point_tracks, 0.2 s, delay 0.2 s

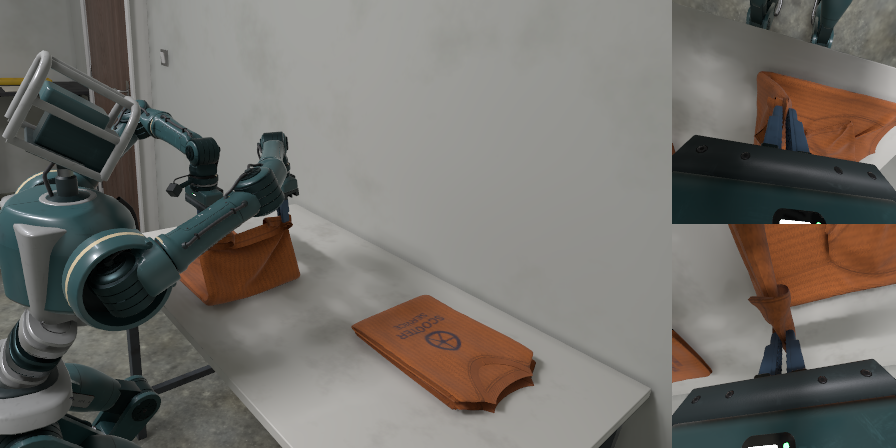R -146 -21 1401, 6 89 46, -65 -31 69, 8. L -324 24 1253, -7 93 37, -64 -33 69, 7. Base. Camera 1491, 8 -93 -37
0: (277.2, 175.1, 1.345)
1: (285.2, 217.0, 1.391)
2: (279.4, 214.0, 1.410)
10: (202.6, 186.7, 1.208)
11: (201.3, 231.1, 1.262)
12: (206.3, 234.8, 1.244)
base: (0.000, 0.000, 0.000)

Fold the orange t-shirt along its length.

0: (277.3, 175.1, 1.345)
1: (285.0, 216.9, 1.392)
2: (279.5, 214.0, 1.410)
10: (202.7, 186.7, 1.209)
11: (201.3, 231.1, 1.263)
12: (206.4, 234.8, 1.244)
base: (0.002, 0.066, -0.002)
